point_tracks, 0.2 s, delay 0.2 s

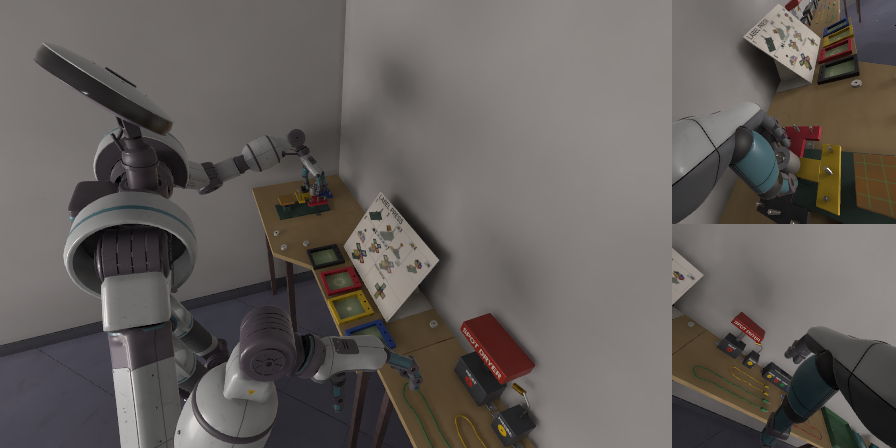R 70 308 636, 31 83 47, 93 -36 2, 119, tips 21 -14 152, 30 130 154, 6 130 155. L -110 -175 1680, -3 77 64, -83 -37 42, 47, tips 21 -24 153, 34 -91 155, 9 -92 155. Base. Camera 1019, 3 -78 -62
0: (354.5, 346.1, 0.579)
1: (338.1, 402.7, 0.634)
2: (407.6, 374.6, 0.637)
3: (0.021, -0.014, 0.152)
4: (0.030, 0.130, 0.154)
5: (0.006, 0.130, 0.155)
10: (312.2, 165.9, 1.604)
11: (307.2, 185.1, 1.694)
12: (318.2, 189.6, 1.666)
13: (0.021, -0.024, 0.153)
14: (0.034, -0.091, 0.155)
15: (0.009, -0.092, 0.155)
base: (0.000, 0.000, 0.000)

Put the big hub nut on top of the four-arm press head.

0: (354.4, 346.0, 0.579)
1: (338.1, 402.6, 0.634)
2: (407.6, 374.5, 0.637)
10: (312.2, 159.3, 1.583)
11: (307.2, 179.2, 1.673)
12: (318.2, 183.6, 1.645)
